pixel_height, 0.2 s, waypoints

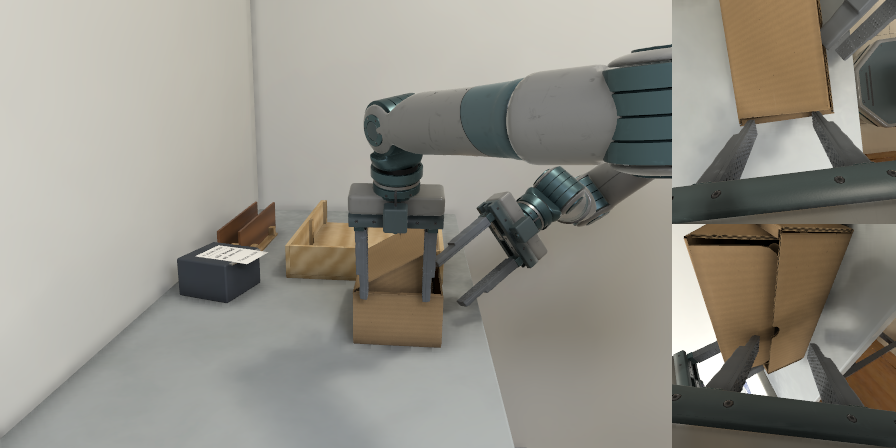R 191 338 910, -77 49 -40, 56 82 -7, 70. L 86 319 819, 3 97 24, 99 0 -13, 80. Base. Camera 415, 0 26 97, 100 1 0

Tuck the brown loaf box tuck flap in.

R460282070500500499499 L394293088499500500501 B500500500
